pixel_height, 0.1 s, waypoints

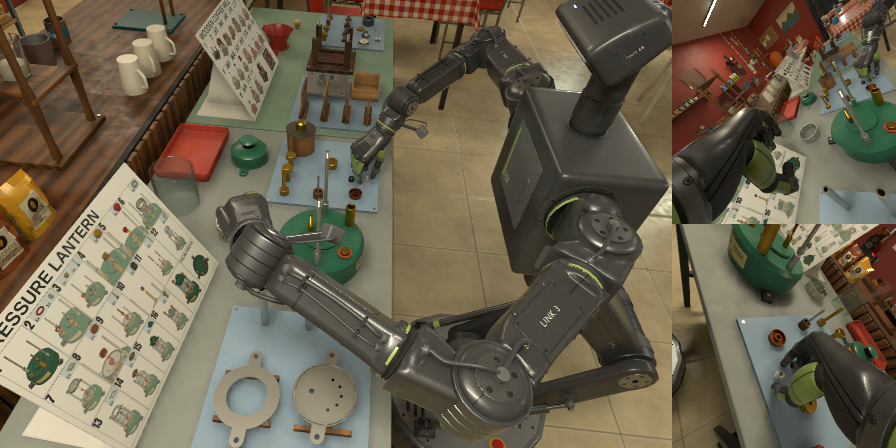R 126 793 978, 0 100 0, -82 0 -58, 16, tips 15 25 124, 15 69 125, 6 44 74, -10 40 66, -21 39 60. L -106 562 527, -10 93 35, 29 37 -88, 28, tips 16 -17 107, 16 -76 108, 6 -44 74, -10 -40 66, -21 -39 59. Base. Camera 808, 4 71 71, 100 -5 0

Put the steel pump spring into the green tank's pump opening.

R367175020499500500494t500504500i500495500m500500500r500500499l500500499 L255235245500499500501t500500500m500500499l499500500 B500500500
